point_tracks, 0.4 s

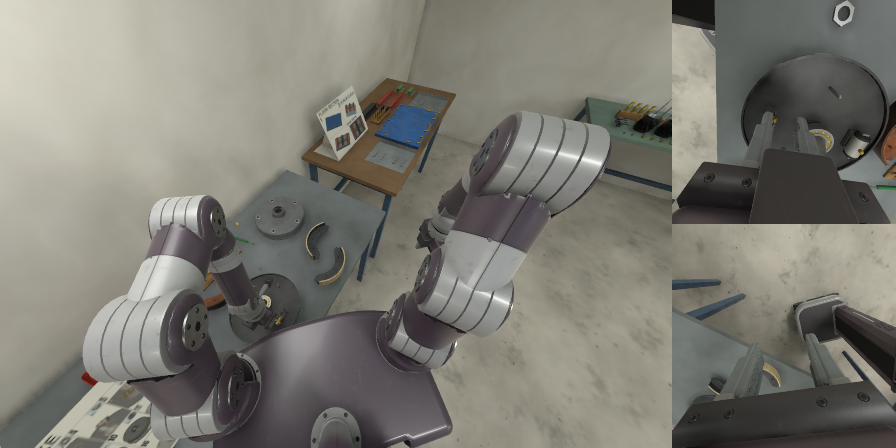R 270 92 678, 0 59 81, 17 80 -58, 54. L -232 320 745, 1 58 81, -89 -37 28, 29. Base. Camera 913, 0 -59 -81
0: (438.8, 231.2, 0.581)
1: (419.3, 243.0, 0.700)
2: (429.2, 264.4, 0.656)
10: (254.6, 309.6, 0.647)
11: (259.6, 315.6, 0.752)
12: (271.3, 322.9, 0.738)
base: (0.000, 0.000, 0.000)

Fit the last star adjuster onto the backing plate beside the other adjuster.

0: (437.9, 231.0, 0.581)
1: (418.7, 242.9, 0.699)
2: (428.5, 264.3, 0.656)
10: (219.1, 309.0, 0.635)
11: (228.6, 315.3, 0.739)
12: (240.3, 323.1, 0.725)
